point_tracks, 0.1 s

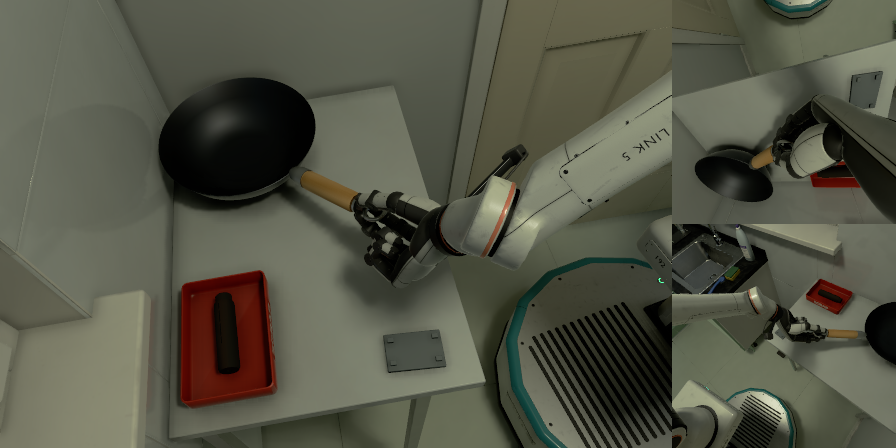R 51 -24 824, -69 -38 61, 26 66 70, 5, tips 22 52 176, 35 79 178, 9 79 177, -14 61 80, -31 60 72. Base. Camera 1611, -8 -54 -84
0: (428.8, 238.0, 0.750)
1: (365.7, 202.0, 0.815)
2: (369.1, 212.9, 0.833)
3: (0.022, 0.052, 0.176)
4: (0.035, 0.079, 0.178)
5: (0.009, 0.079, 0.177)
6: (-0.014, 0.061, 0.080)
7: (-0.031, 0.060, 0.072)
base: (0.000, 0.000, 0.000)

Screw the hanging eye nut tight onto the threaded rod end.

0: (429.8, 236.5, 0.750)
1: (367.3, 201.8, 0.818)
2: (368.8, 211.7, 0.830)
3: (0.024, 0.077, 0.167)
4: (0.031, 0.065, 0.173)
5: (0.008, 0.068, 0.173)
6: (-0.014, 0.061, 0.079)
